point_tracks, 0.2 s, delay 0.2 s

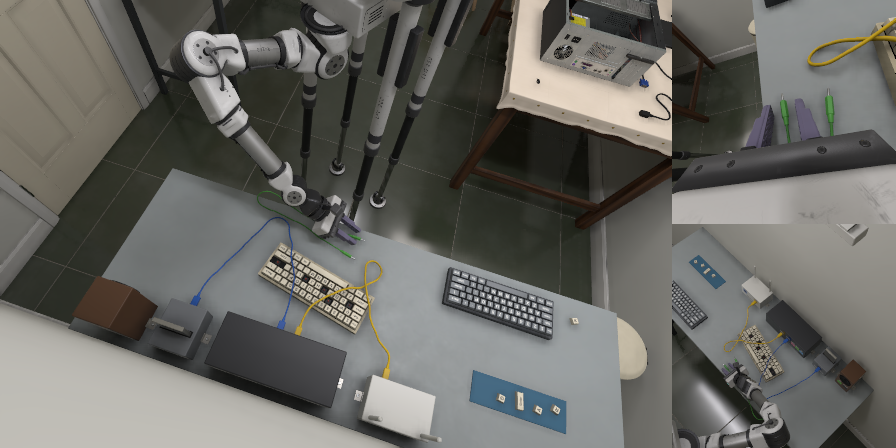R 51 32 1035, 71 53 47, -33 83 -44, 31. Base. Camera 945, 10 -45 -89
0: (322.4, 211.4, 0.979)
1: (355.4, 226.8, 1.046)
2: (350.0, 241.8, 1.023)
base: (0.000, 0.000, 0.000)

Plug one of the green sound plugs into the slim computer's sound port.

0: (322.4, 211.4, 0.978)
1: (353.8, 231.3, 1.039)
2: (351.6, 237.2, 1.030)
